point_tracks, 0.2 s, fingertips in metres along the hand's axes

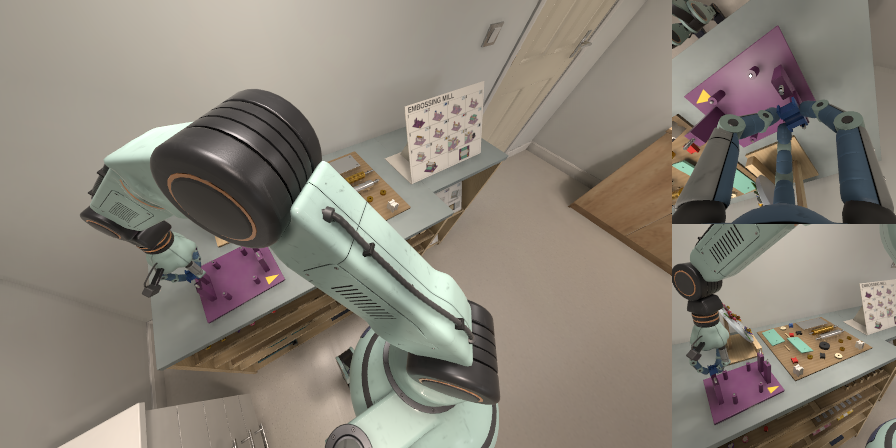R -371 124 588, -3 57 82, -88 -40 25, 21, tips 0 -13 147, 25 14 148, -12 7 147. Base. Camera 691, 0 -57 -82
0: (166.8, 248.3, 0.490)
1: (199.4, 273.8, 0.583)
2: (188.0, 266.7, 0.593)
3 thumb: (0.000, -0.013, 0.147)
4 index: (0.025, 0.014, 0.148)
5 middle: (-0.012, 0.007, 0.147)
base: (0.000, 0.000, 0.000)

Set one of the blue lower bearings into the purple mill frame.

0: (169.9, 250.4, 0.498)
1: (199.3, 274.0, 0.593)
2: (191.9, 269.4, 0.600)
3 thumb: (0.000, -0.012, 0.146)
4 index: (0.018, 0.010, 0.146)
5 middle: (-0.008, 0.009, 0.146)
